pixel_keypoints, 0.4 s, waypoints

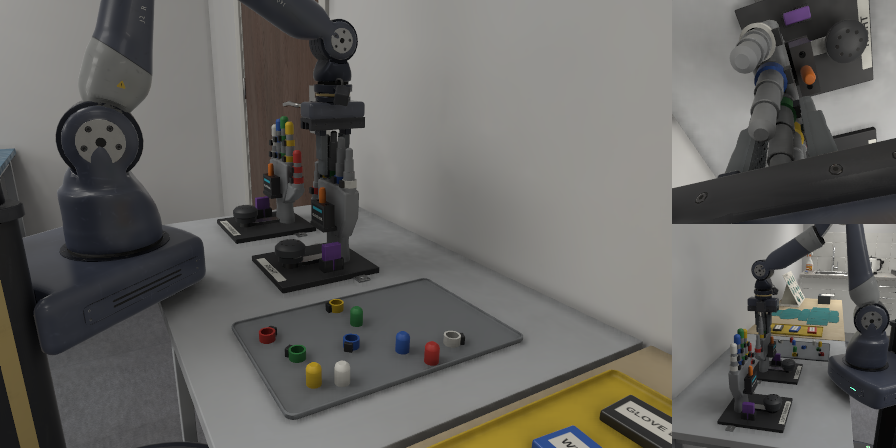R -6 -108 912, 0 95 31, -89 14 -44, 31. Base. Camera 362, 0 -95 -30

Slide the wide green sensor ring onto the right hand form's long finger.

R496320501507415500485419503 B500500500
